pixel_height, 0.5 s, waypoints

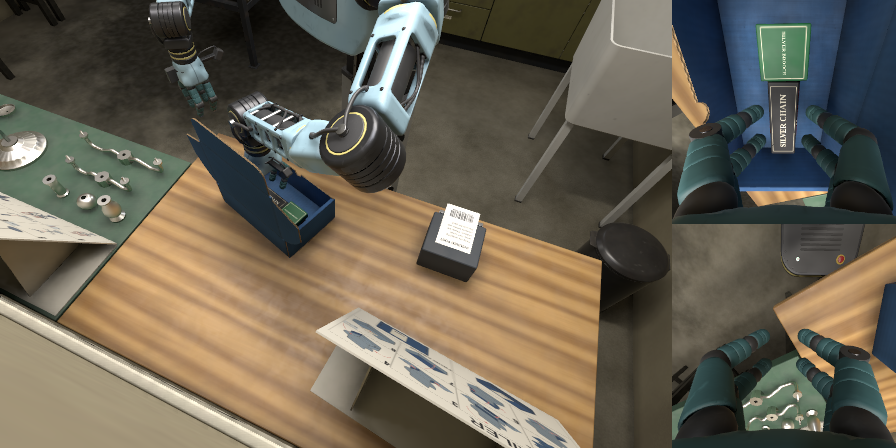R -347 647 790, 0 100 0, 62 0 -78, 28, tips 19 -22 131, 19 22 131, -19 22 131, -19 -22 131. L -160 700 556, 0 100 -1, -68 0 -74, 43, tips 19 30 131, 19 -29 130, -19 -29 131, -19 29 130. Base. Camera 776, 0 84 54, 100 0 0

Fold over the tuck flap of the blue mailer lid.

R201103129500500500501t500500500i500500500m500500500r500500500 L265176115500500500485t500492500i500509499m500509499r500491499 B500500500
